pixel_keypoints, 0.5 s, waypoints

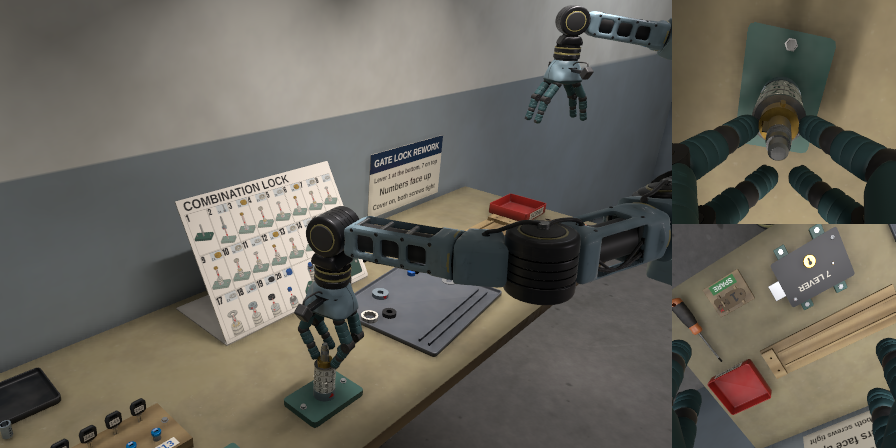R 546 -270 1382, -2 92 39, -95 10 -28, 112, tips 19 -66 131, 19 66 131, -19 66 131, -19 -66 131. L -10 215 949, -3 92 38, -83 -24 51, 24, tips 19 17 131, 19 -23 131, -19 -12 129, -19 11 129. Base. Camera 660, 2 -92 -39

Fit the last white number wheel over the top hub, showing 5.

R726262501740335500695338500 L494545498480633500508646498t500509500i500499500m500488501r500513502 B500500500
